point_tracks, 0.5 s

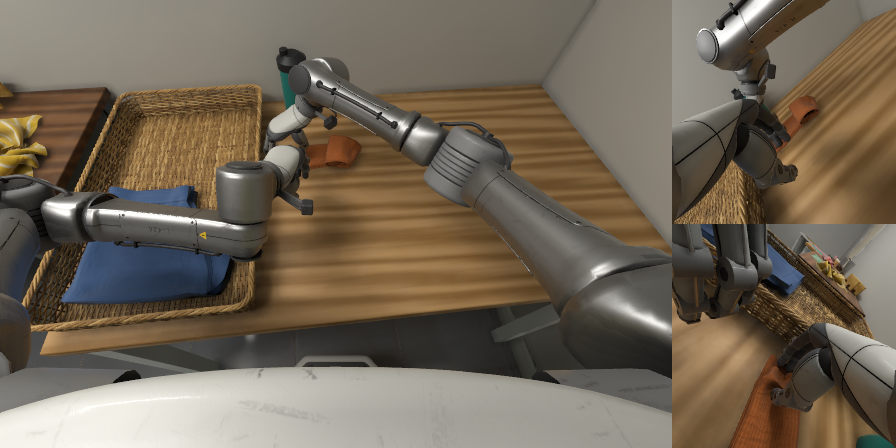R -123 -172 765, 0 52 85, -99 12 -7, 36, tips 14 24 134, 25 77 135, 7 77 135, -11 77 131. L -83 -88 640, 5 29 95, -20 94 -28, 38, tips 14 -23 134, 25 -77 135, 7 -78 135, -11 -78 132. Base. Head 0 58. Camera 1361, 0 -52 -85
0: (281.3, 120.7, 0.663)
1: (299.2, 156.9, 0.767)
2: (277.8, 159.2, 0.763)
3: (0.014, 0.024, 0.134)
4: (0.025, 0.077, 0.135)
5: (0.007, 0.077, 0.135)
6: (-0.011, 0.077, 0.131)
10: (285.9, 155.3, 0.525)
11: (294.5, 195.3, 0.632)
12: (300.6, 171.6, 0.648)
13: (0.014, -0.023, 0.134)
14: (0.025, -0.077, 0.135)
15: (0.007, -0.078, 0.135)
16: (-0.011, -0.078, 0.132)
base: (0.000, 0.000, 0.000)
head: (0.002, 1.014)

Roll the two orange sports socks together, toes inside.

0: (284.4, 121.1, 0.665)
1: (298.9, 157.5, 0.769)
2: (283.2, 159.2, 0.766)
3: (0.015, 0.029, 0.134)
4: (0.025, 0.067, 0.135)
5: (0.007, 0.067, 0.135)
6: (-0.011, 0.067, 0.131)
10: (285.9, 155.3, 0.525)
11: (294.5, 195.4, 0.632)
12: (300.6, 171.5, 0.648)
14: (0.025, -0.078, 0.135)
15: (0.006, -0.077, 0.135)
